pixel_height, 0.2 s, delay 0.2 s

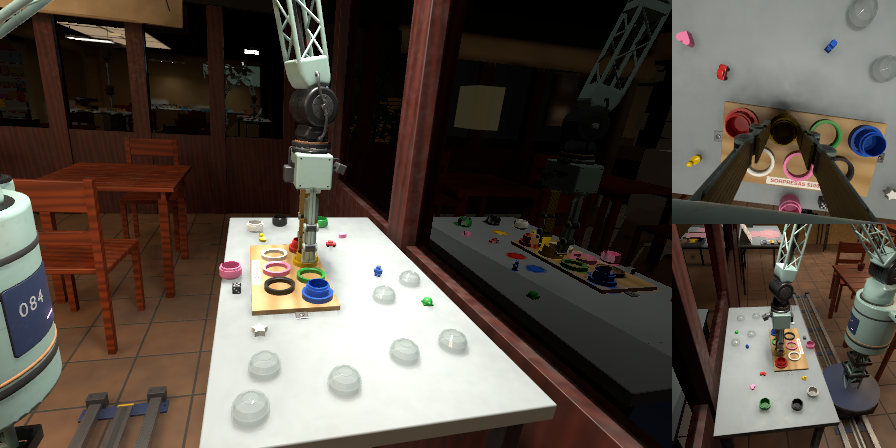R -50 347 855, 0 100 0, 23 0 -97, 53. Base. Camera 385, 2 31 95, 100 -7 0

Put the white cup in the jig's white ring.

R305247038500500500515
